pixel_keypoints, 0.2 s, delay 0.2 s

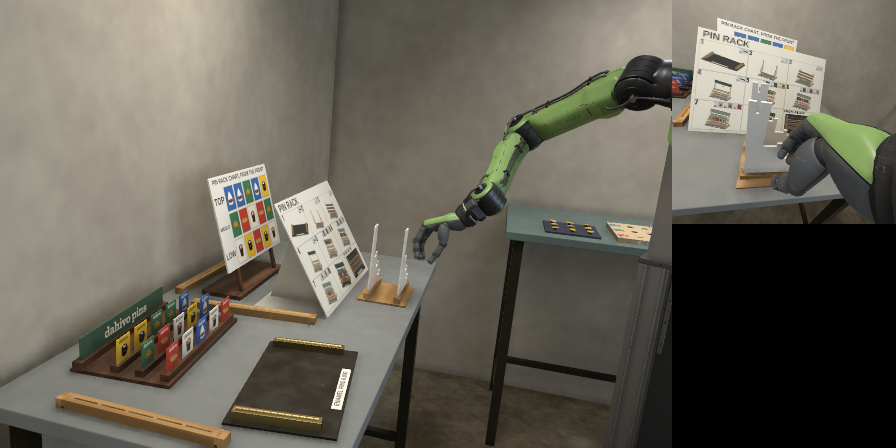R 235 85 1543, -36 93 1, -74 -29 60, 24, tips 16 28 125, 21 66 126, 4 66 125, -12 67 122. Base. Camera 552, 7 -97 -23

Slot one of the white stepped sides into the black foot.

R590466506583535513571529504t500500500r500501500 B500500500
